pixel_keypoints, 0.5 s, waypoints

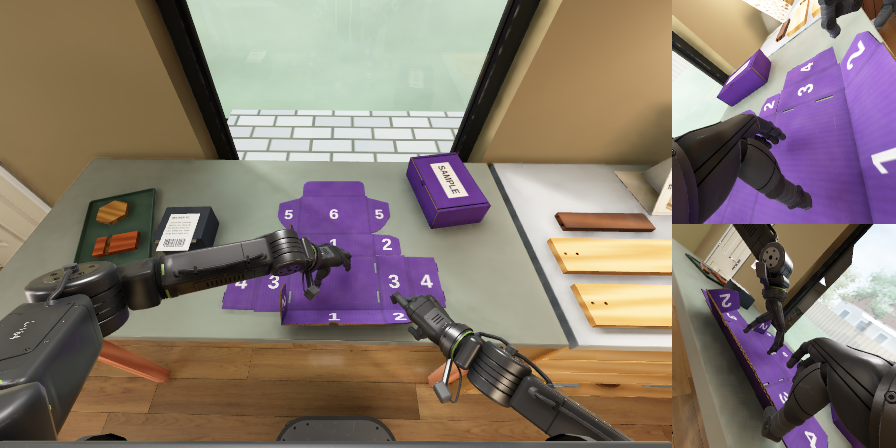R 138 190 603, -27 24 93, -51 -86 7, 37, tips 13 5 97, 13 72 96, 6 37 62, -8 34 56, -18 33 50. L -8 125 698, 0 61 79, -81 46 -36, 74, tips 12 4 105, 17 -82 106, 4 -85 105, -10 -84 102, -24 -83 89. Base. Head 0 52. Camera 1519, 0 -61 -79

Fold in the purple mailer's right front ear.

R593636554567646545556616544t500506494i500495496m500499501r500500500l500500501 L495542523481595523509568517t500491501i500506501m500504500r500502500l501500500 B500500500
